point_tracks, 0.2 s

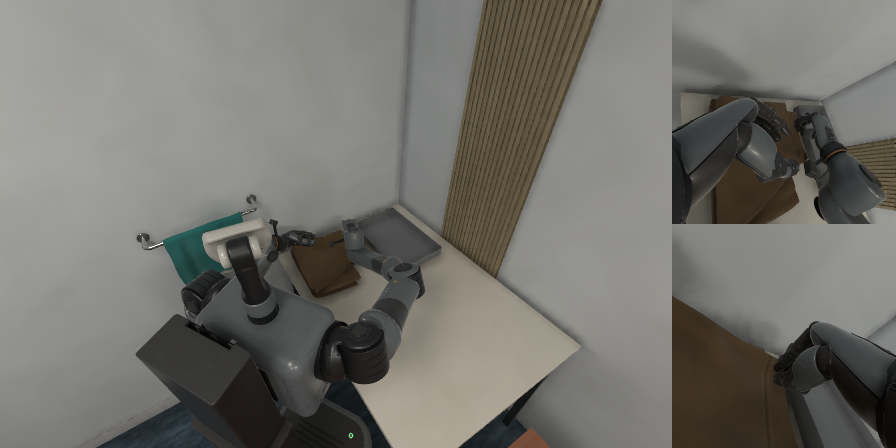R 52 51 1422, 5 45 89, -10 -89 45, 0, tips 17 37 124, 24 52 125, 6 53 125, -13 53 121. L -96 62 1248, 98 15 16, 12 22 -97, 40, tips 17 -19 124, 26 -75 125, 6 -75 125, -15 -75 121. Base. Camera 1034, -8 -76 -64
0: (345.9, 222.2, 1.315)
1: (346.7, 236.3, 1.418)
2: (346.2, 232.2, 1.427)
3: (0.017, 0.037, 0.124)
4: (0.024, 0.052, 0.125)
5: (0.006, 0.053, 0.125)
6: (-0.013, 0.053, 0.121)
10: (280.1, 234.4, 1.229)
11: (311.0, 240.8, 1.219)
12: (310.3, 236.6, 1.277)
13: (0.017, -0.019, 0.124)
14: (0.026, -0.075, 0.125)
15: (0.006, -0.075, 0.125)
16: (-0.015, -0.075, 0.121)
base: (0.000, 0.000, 0.000)

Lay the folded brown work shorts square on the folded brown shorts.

0: (345.6, 224.4, 1.326)
1: (346.4, 238.2, 1.429)
2: (345.9, 234.2, 1.438)
3: (0.017, 0.043, 0.123)
4: (0.024, 0.050, 0.124)
5: (0.006, 0.052, 0.125)
6: (-0.013, 0.052, 0.121)
10: (279.8, 234.5, 1.229)
11: (310.8, 240.8, 1.219)
12: (310.0, 236.7, 1.277)
13: (0.017, -0.018, 0.124)
